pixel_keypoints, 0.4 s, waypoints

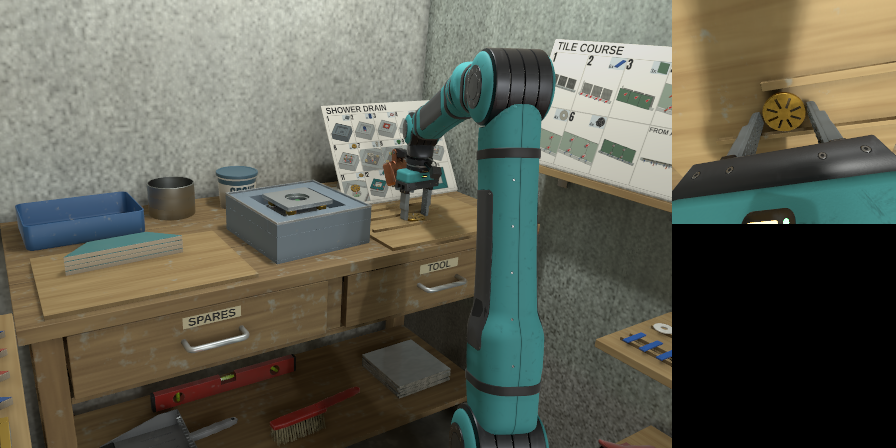R 209 -29 1563, -4 94 34, -82 16 -55, 62. Camera 517, 3 -94 -34

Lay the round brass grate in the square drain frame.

R581414499586477496567483501
